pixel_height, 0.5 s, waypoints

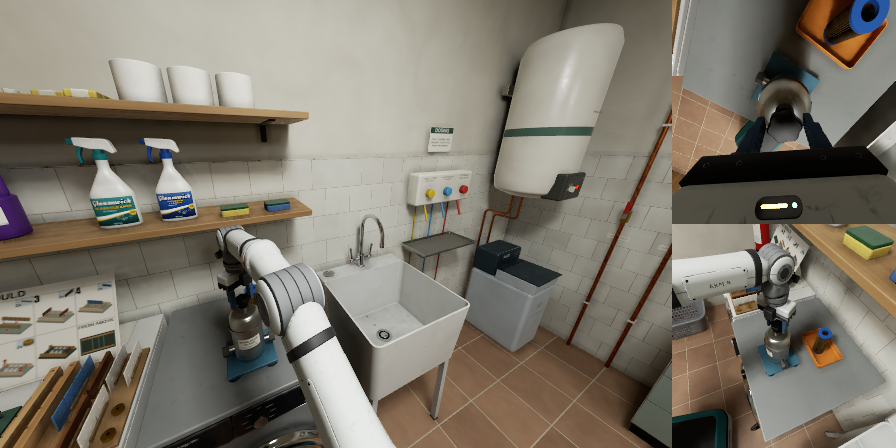R -308 483 610, 0 100 0, 48 0 88, 53. Camera 721, 0 33 94, 100 0 0

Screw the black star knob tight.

R241299237501377500500
